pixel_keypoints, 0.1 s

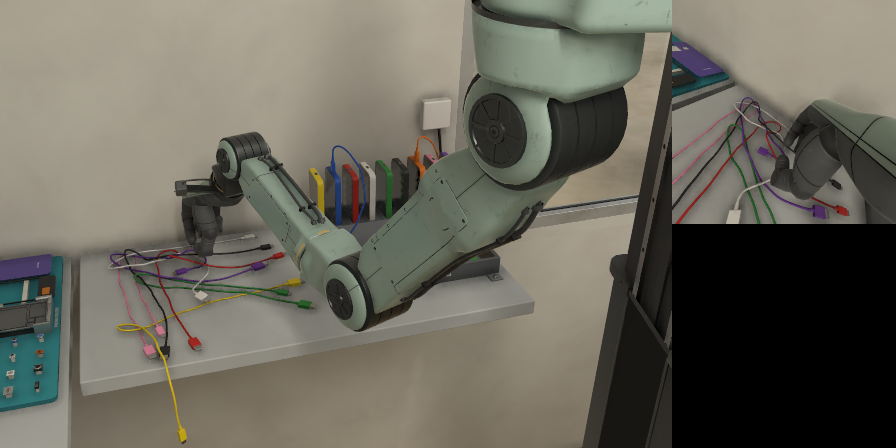R -257 47 1432, -15 90 40, -45 -42 79, 7, tips 23 38 129, 24 76 131, 8 52 90, -13 49 79. Camera 1612, -1 -88 -47

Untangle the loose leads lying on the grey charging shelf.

R363445490364541490358529492t500499500i500500500m500501500r500500500
